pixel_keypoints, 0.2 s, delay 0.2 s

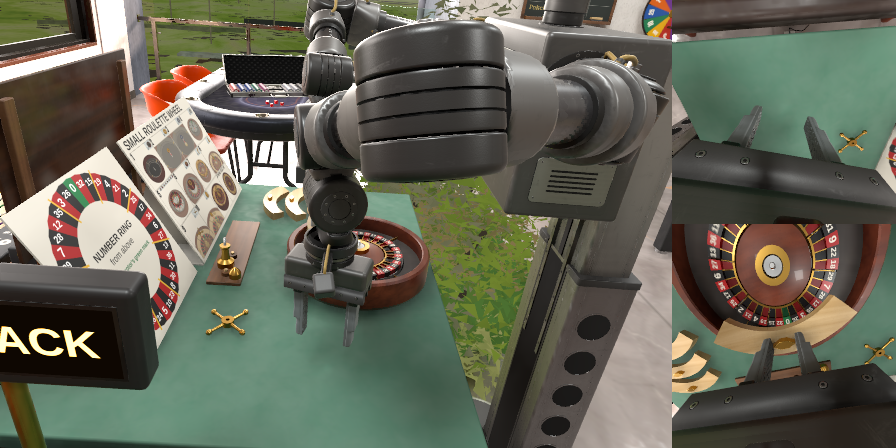R -41 -16 994, -7 89 45, -2 45 -89, 31. L -16 151 679, -7 89 45, -95 -19 24, 60. Base. Camera 557, 6 -89 -45

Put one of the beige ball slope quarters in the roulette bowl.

R484415500481493486480498514 L493548501 B500500500
